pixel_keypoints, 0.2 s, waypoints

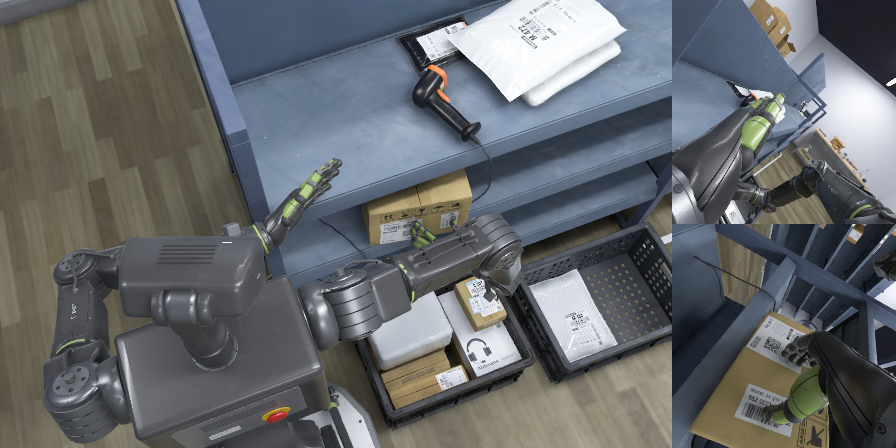R 239 10 1671, -19 -72 66, -98 21 -6, 76, tips 16 0 124, 21 92 126, 4 91 125, -12 93 121, -28 94 107. L 7 -17 1246, 99 12 -7, -14 93 -35, 30, tips 56 -104 74, 27 -144 97, 4 -153 102, -18 -145 97, -40 -123 85. Camera 2211, -5 -46 -89

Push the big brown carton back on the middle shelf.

R609557502613495502578507502t499503500i500499500m500501500r500501500l500500500 L438473500501503500505465500t500500500i500501501m500501501r500501501l500500500
